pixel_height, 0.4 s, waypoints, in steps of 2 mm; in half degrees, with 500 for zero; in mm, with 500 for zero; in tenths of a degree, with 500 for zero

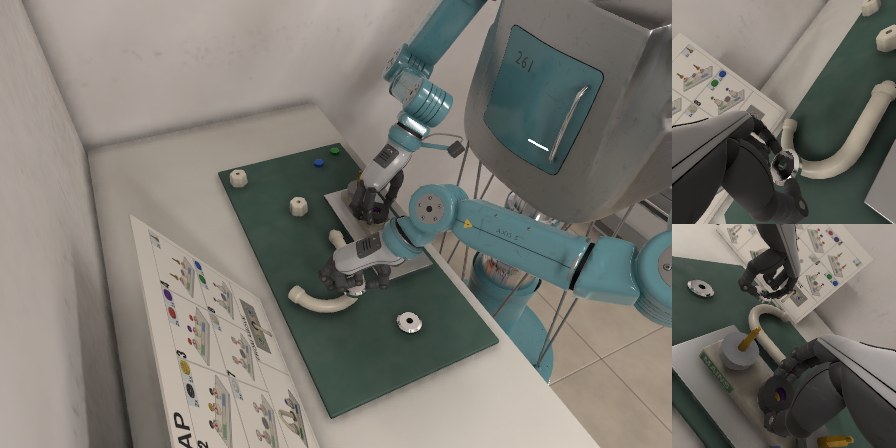R 100 614 666, 0 100 0, -81 0 -59, 40, tips 10 18 124, 25 72 125, 7 74 125. L 50 622 478, 0 100 0, 100 0 9, 22, tips 16 -21 107, 17 -72 107, 6 -45 63. Base. Camera 1480, 2 70 71, 100 -3 0

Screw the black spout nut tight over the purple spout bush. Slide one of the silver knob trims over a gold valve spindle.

R375209433500497500506t499497500i500503500m500504500 L353289429500500500485t501494499i501505499m500500500 B500500500
